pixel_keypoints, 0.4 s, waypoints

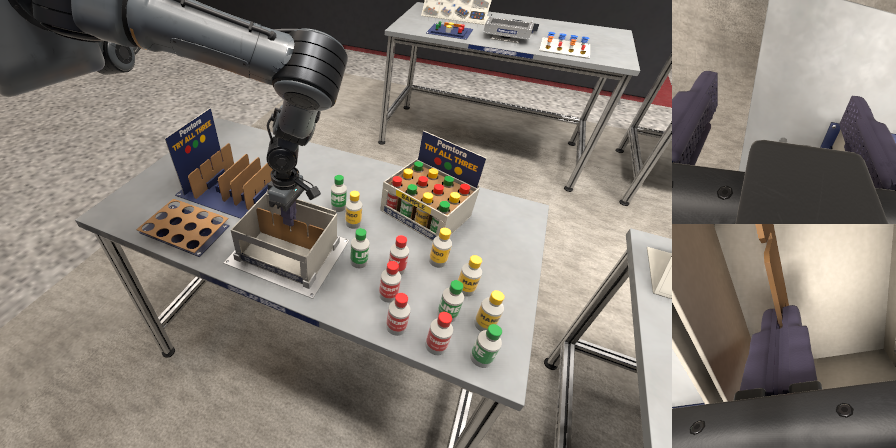R -124 -12 1072, -1 73 68, -42 62 -66, 2. L -494 -606 1429, 3 69 72, 92 25 -28, 94. Base. Camera 826, 1 -73 -68

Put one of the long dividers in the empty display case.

R449441503456488507450501498 L351192500 B500500500
